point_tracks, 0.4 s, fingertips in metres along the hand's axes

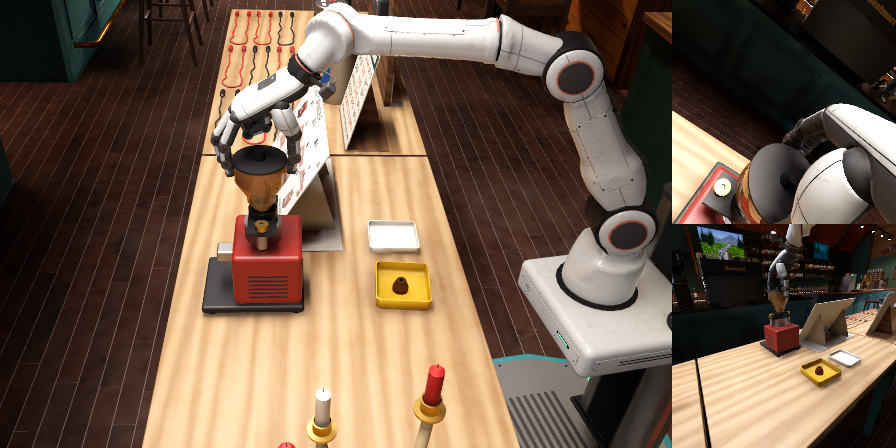R -145 -115 1282, -5 80 60, -100 -1 -6, 93, tips 21 9 177, 34 124 178, 9 124 178, -15 60 79, -31 59 72. Base. Camera 1780, 4 -80 -60
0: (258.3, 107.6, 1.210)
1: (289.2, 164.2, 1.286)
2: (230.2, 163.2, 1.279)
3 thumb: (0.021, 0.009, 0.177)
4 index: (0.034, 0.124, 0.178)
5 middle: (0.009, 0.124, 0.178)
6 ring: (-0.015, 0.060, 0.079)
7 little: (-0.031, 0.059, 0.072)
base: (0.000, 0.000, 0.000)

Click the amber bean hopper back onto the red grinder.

0: (259.5, 108.7, 1.211)
1: (286.4, 165.1, 1.286)
2: (235.2, 164.3, 1.280)
3 thumb: (0.023, 0.043, 0.174)
4 index: (0.033, 0.107, 0.177)
5 middle: (0.009, 0.108, 0.176)
6 ring: (-0.015, 0.061, 0.079)
